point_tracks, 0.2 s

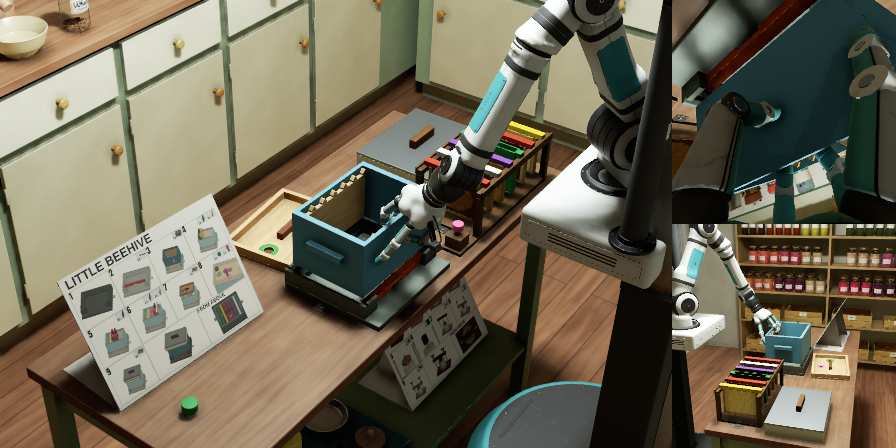R 126 11 2282, -47 45 76, -64 -76 6, 19, tips 0 -19 145, 90 -30 145, 9 14 146, -9 14 146, -89 -29 145. Base. Camera 1488, 0 -81 -58
0: (425.0, 201.7, 2.190)
1: (400.8, 235.4, 2.281)
2: (388.8, 221.3, 2.283)
3: (0.000, -0.019, 0.145)
4: (0.090, -0.030, 0.145)
5: (0.009, 0.014, 0.146)
6: (-0.009, 0.014, 0.146)
7: (-0.089, -0.029, 0.145)
base: (0.000, 0.000, 0.000)

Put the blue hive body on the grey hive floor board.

0: (425.8, 206.6, 2.196)
1: (398.5, 236.5, 2.287)
2: (391.3, 227.9, 2.288)
3: (0.000, 0.001, 0.133)
5: (0.008, -0.009, 0.133)
6: (-0.008, -0.009, 0.133)
